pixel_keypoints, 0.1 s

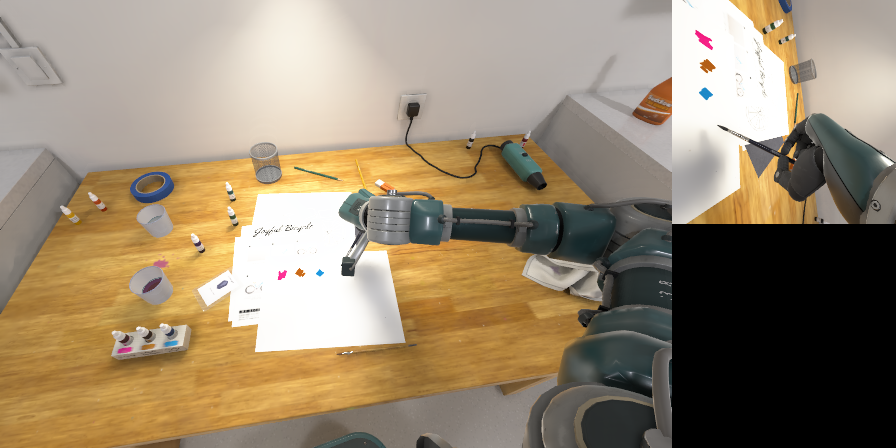R 67 4 675, 35 28 90, -73 -53 44, 0, tips 17 36 107, 19 53 108, 7 43 68, -10 42 60, -21 41 54. Base. Head -17 50. Camera 614, 0 -64 -77

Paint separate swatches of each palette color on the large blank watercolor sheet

R508491504528519501519509506t500503499i501497498m500500500r500500499l500500500 B500500500
